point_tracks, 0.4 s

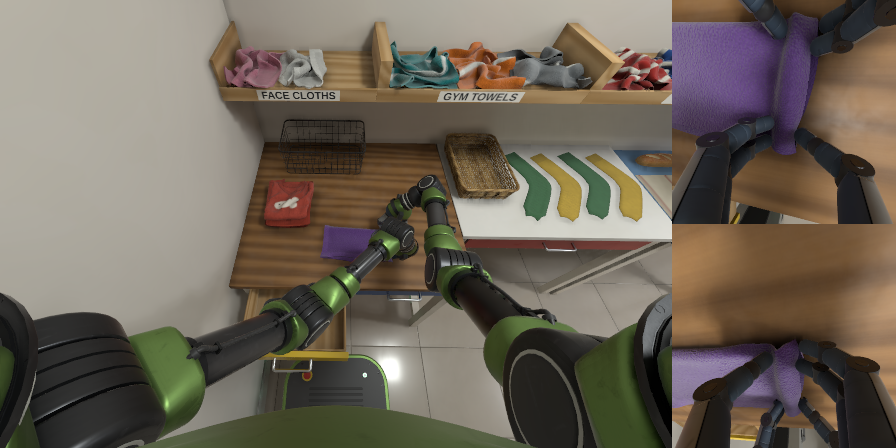R 206 27 989, -16 68 72, 98 18 4, 25, tips 0 -21 146, 12 24 146, -12 19 147. L 195 115 933, -20 35 91, 98 16 15, 22, tips 0 20 145, 12 -19 147, -12 -20 147. Base. Head 0 57. Camera 1639, 0 -54 -84
0: (398.7, 207.6, 0.903)
1: (382.5, 228.9, 0.988)
2: (393.9, 231.0, 0.990)
3: (0.000, -0.021, 0.146)
4: (0.012, 0.024, 0.146)
5: (-0.012, 0.019, 0.147)
10: (402.9, 245.6, 0.824)
11: (393.8, 255.3, 0.937)
12: (382.9, 253.6, 0.930)
13: (0.000, 0.020, 0.145)
14: (0.012, -0.019, 0.147)
15: (-0.012, -0.020, 0.147)
base: (0.000, 0.000, 0.000)
head: (0.000, 0.999)

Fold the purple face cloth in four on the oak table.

0: (399.2, 208.7, 0.908)
1: (382.2, 229.7, 0.989)
2: (390.0, 231.7, 0.993)
3: (0.000, -0.013, 0.146)
4: (0.012, 0.020, 0.147)
5: (-0.012, 0.012, 0.147)
10: (403.4, 246.3, 0.829)
11: (389.5, 255.4, 0.940)
12: (382.4, 254.1, 0.933)
13: (0.000, 0.013, 0.146)
14: (0.012, -0.012, 0.147)
15: (-0.012, -0.011, 0.147)
head: (0.000, 0.998)
